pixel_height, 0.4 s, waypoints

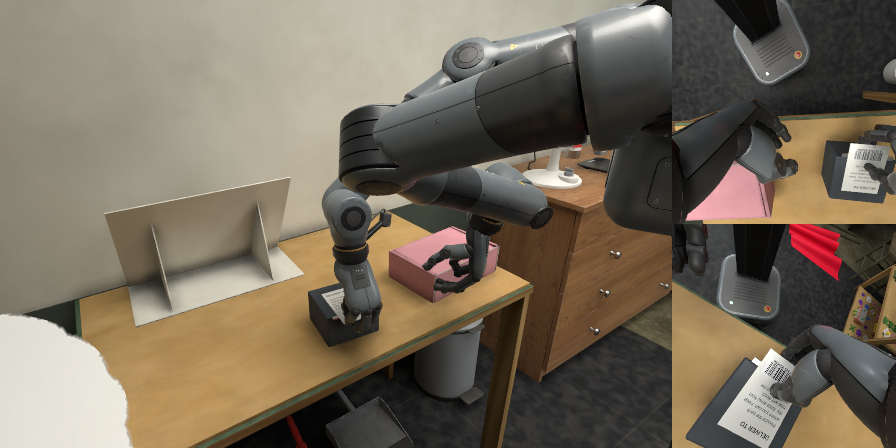R 24 503 686, -21 86 46, 36 50 -78, 27, tips 17 25 124, 25 68 125, 6 69 124, -13 40 66. L 188 450 728, -76 55 34, -51 -83 22, 28, tips 17 -24 124, 26 -69 125, 6 -69 124, -13 -40 67. Base. Camera 592, -1 41 91, 100 3 0

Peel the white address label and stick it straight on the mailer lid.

R355303104500500500481t500509499i499489499m500491500r500500499 L435274142500500500501t500500500i500500500m500501500r500500500 B500500500
